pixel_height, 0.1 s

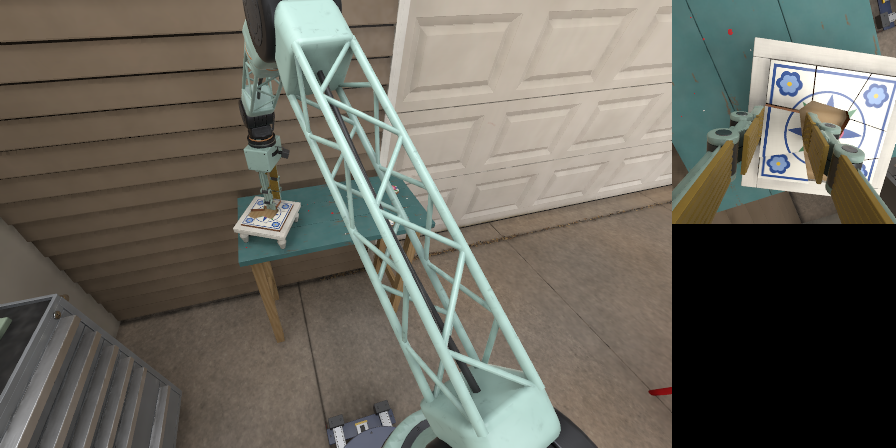R -243 676 842, 0 100 0, -22 0 -98, 47. Camera 800, 0 69 72, 100 0 0

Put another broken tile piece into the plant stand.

R273199120501500500491
